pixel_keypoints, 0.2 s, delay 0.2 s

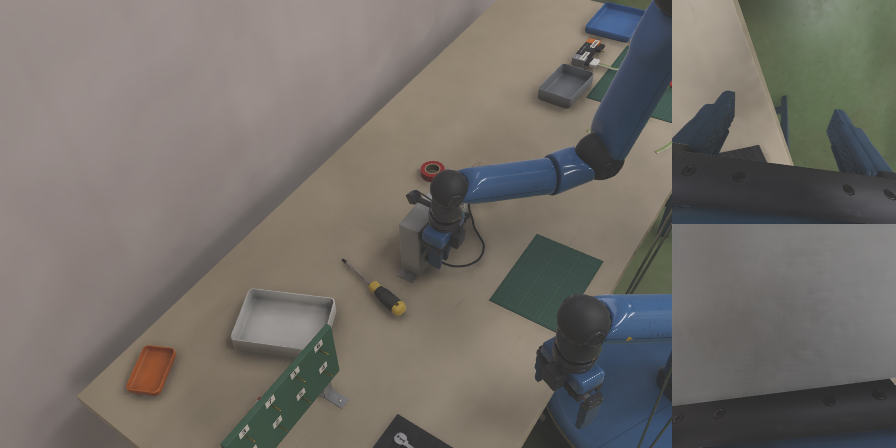R 228 75 1515, 2 65 76, 60 -62 51, 19. L 389 295 1172, 10 69 72, 46 61 -65, 94. Base. Camera 1218, -11 -69 -72

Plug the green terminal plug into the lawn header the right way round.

R603495503594550507598541500 L732697502745793501701717502 B500500500
